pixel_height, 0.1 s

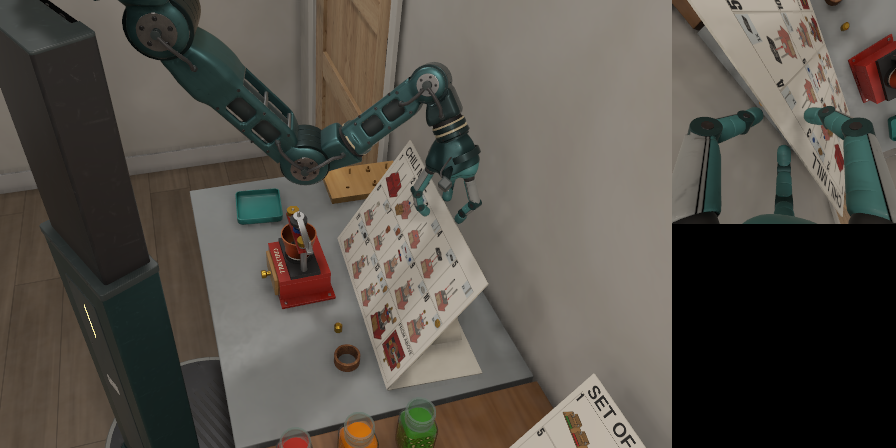R 226 769 907, 0 100 0, -68 0 73, 56, tips 0 -37 153, 31 18 153, -31 18 153. Base. Camera 1025, 2 67 74, 100 -3 0

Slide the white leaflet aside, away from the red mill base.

R443205256500500500491t500505500i495497500m505497500 B500500500
